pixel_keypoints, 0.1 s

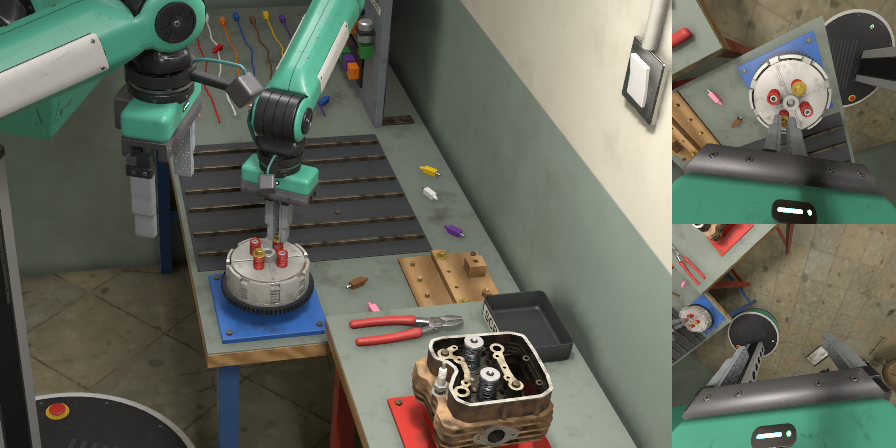R -177 -32 1162, -6 82 56, -20 54 -82, 110. L -91 13 1769, -5 83 55, -94 -23 26, 9. Base. Camera 1138, 5 -83 -56

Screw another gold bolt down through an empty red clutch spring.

R327299500 L444423504437515505445524503 B500500500
